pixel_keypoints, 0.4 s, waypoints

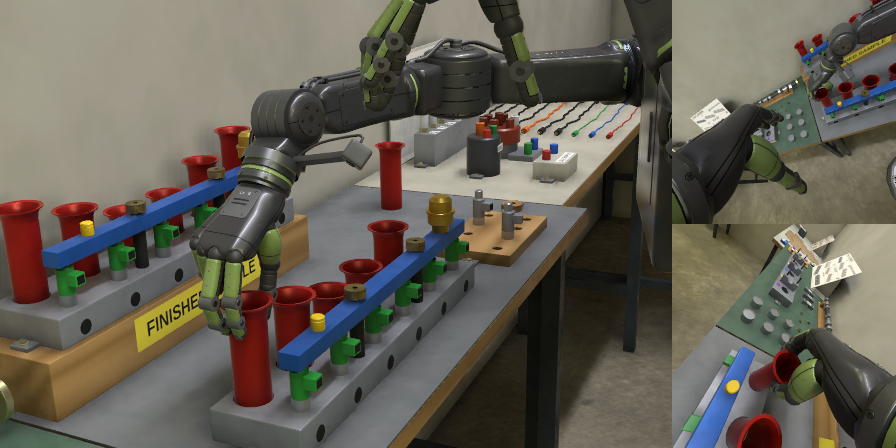R -94 99 963, 1 96 27, -54 24 -81, 35, tips 15 20 124, 24 70 126, 6 71 125, -10 43 56, -22 42 51. L 93 -104 718, 4 95 31, 97 3 -24, 96, tips 15 12 123, 21 -106 124, 4 -106 125, -13 -107 122, -28 -104 102. Base. Camera 519, -4 -95 -30

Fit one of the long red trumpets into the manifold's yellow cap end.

R406475501t500499500i500501500m500501500r500500500l501499501 L615104500 B500500500
